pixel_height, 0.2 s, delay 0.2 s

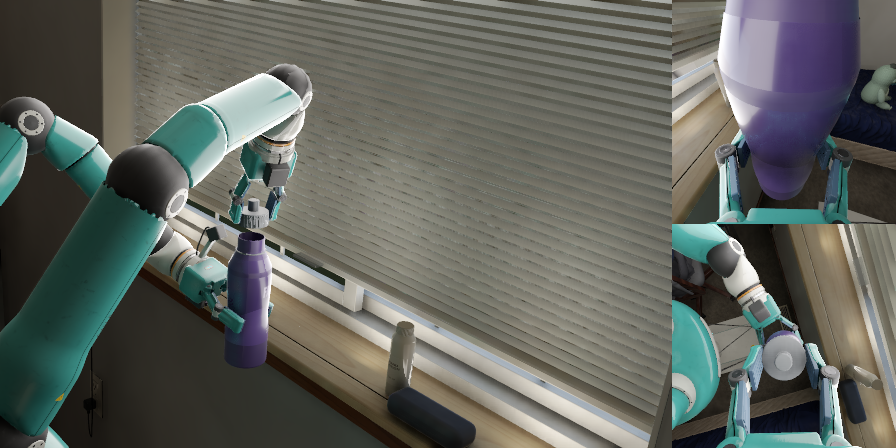R -95 408 1200, -18 91 36, 88 -1 47, 48. L -88 589 1192, 80 31 -51, -54 0 -84, 66. Camera 726, 3 33 94, 100 -9 0

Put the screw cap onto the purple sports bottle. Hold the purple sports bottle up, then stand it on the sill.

R250211316500498501491 L251315137500500500490
